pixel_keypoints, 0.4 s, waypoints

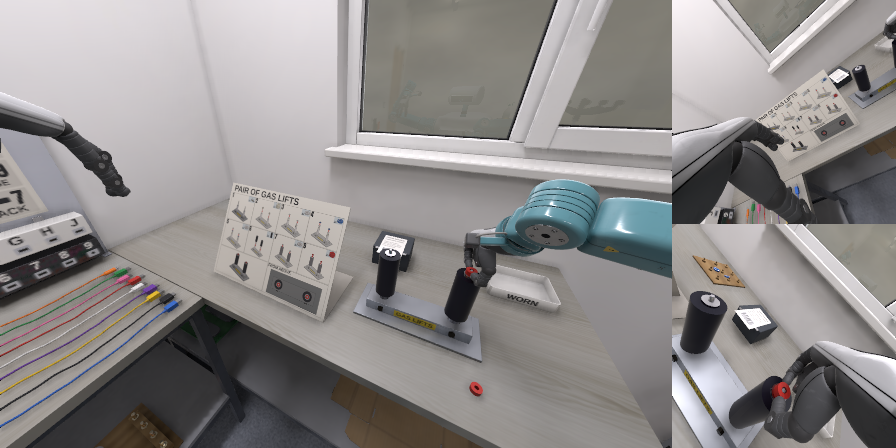R 286 107 473, 0 87 49, 21 -48 85, 10, tips 17 28 107, 18 62 108, 6 43 74. L -305 -21 249, 0 88 48, -21 47 -86, 96, tips 15 12 123, 21 -106 124, 4 -106 125. Base. Head 12 29. Camera 500, 0 -88 -48

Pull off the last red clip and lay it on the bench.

R653500500635579509632569491t502526486i505476483m500500497 L147279500
